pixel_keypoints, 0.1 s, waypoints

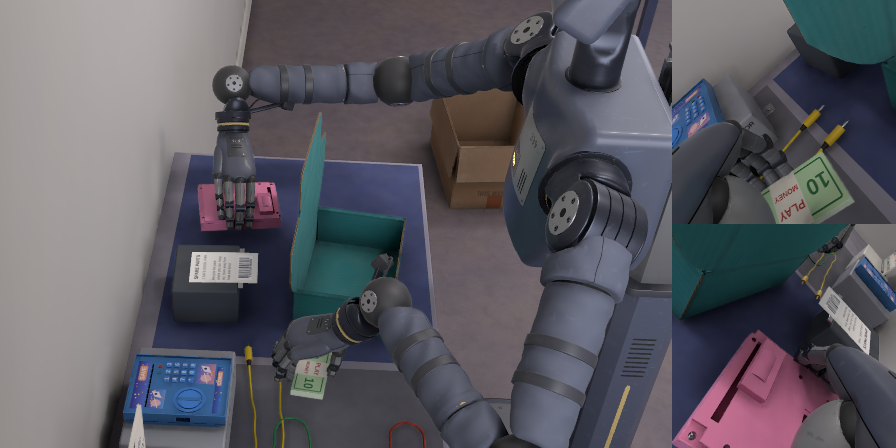R -178 -37 1909, -10 79 60, 18 61 -77, 96, tips 16 -12 122, 21 113 120, 4 111 123, -13 112 119, -28 104 103. L -42 222 1589, -6 72 69, 98 18 -10, 44, tips 16 -13 124, 20 -72 125, 3 -71 125, -12 -71 122, -27 -86 110. Base. Camera 1249, 5 -77 -64

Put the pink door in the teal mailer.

R413372512411424512408478511t496534502i500477506m501482502r502488503l500500500 L465632486477711488447705485t500459488i499521494m501513496r501506499l500501500 B501500500
